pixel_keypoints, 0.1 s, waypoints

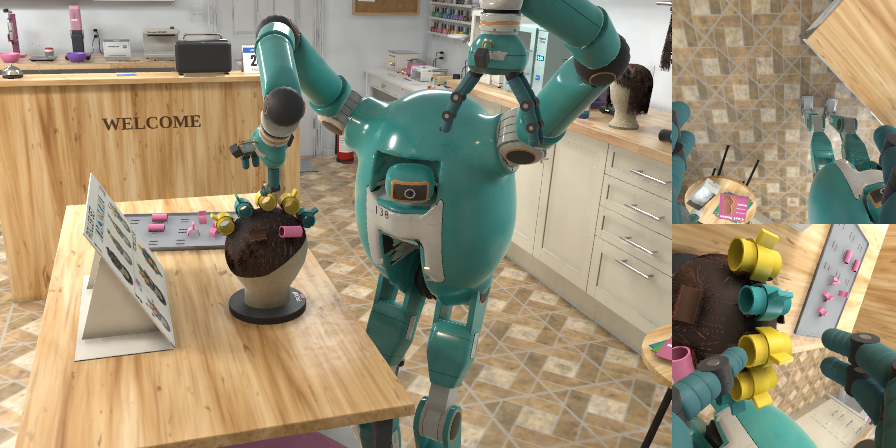R -161 -99 1446, -29 47 83, -43 -84 33, 53, tips 0 -36 145, 12 35 146, -12 34 147. L 243 -149 1097, -2 94 34, -84 -20 51, 126, tips 0 75 145, 12 -74 147, -12 -74 147. Base. Camera 722, 2 -94 -34

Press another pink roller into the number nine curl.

R403356514408430510394396513t500501499i500500500m500500499 L659241500610349500697367500 B499500500
